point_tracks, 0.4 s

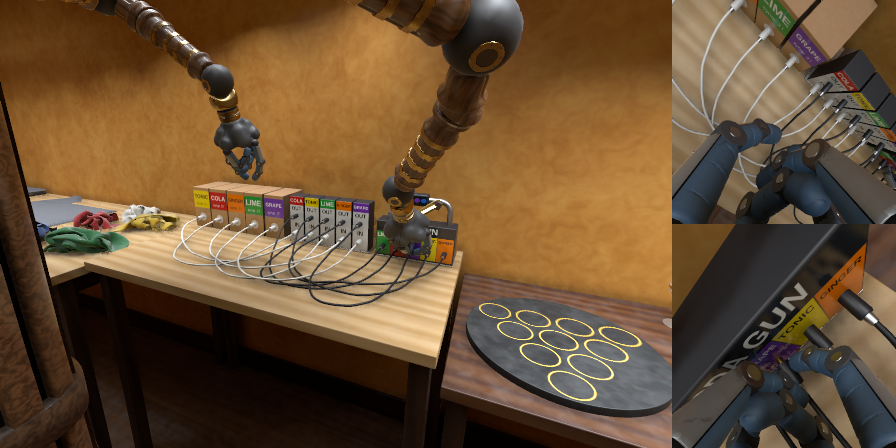R 238 81 1070, 28 59 76, -35 80 -49, 0, tips 0 20 147, 17 5 177, 0 -25 105, -13 4 177. L -270 -154 1060, 15 79 59, 38 -60 70, 0, tips 0 -24 142, 17 0 179, 0 24 101, -17 0 178. Base. Camera 429, 1 -96 -29
0: (405.4, 226.5, 0.979)
1: (410.9, 245.8, 1.075)
2: (409.3, 251.1, 1.066)
3: (0.000, 0.020, 0.147)
4: (0.017, 0.005, 0.177)
5: (0.000, -0.025, 0.105)
6: (-0.013, 0.004, 0.177)
10: (236.6, 138.0, 0.989)
11: (250.6, 172.4, 1.067)
12: (247.0, 175.5, 1.053)
13: (0.000, -0.024, 0.142)
14: (0.017, 0.000, 0.179)
15: (0.000, 0.024, 0.101)
16: (-0.017, 0.000, 0.178)
base: (0.000, 0.000, 0.000)

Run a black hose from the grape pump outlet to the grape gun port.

0: (405.5, 224.8, 0.986)
1: (411.0, 244.1, 1.082)
2: (409.5, 249.3, 1.072)
3: (0.000, 0.028, 0.135)
4: (-0.001, 0.000, 0.165)
5: (0.000, -0.025, 0.113)
6: (0.006, 0.002, 0.165)
10: (236.6, 138.0, 0.989)
11: (250.6, 172.4, 1.068)
12: (247.0, 175.6, 1.053)
13: (0.000, -0.031, 0.132)
15: (0.000, 0.025, 0.111)
16: (-0.018, -0.001, 0.178)
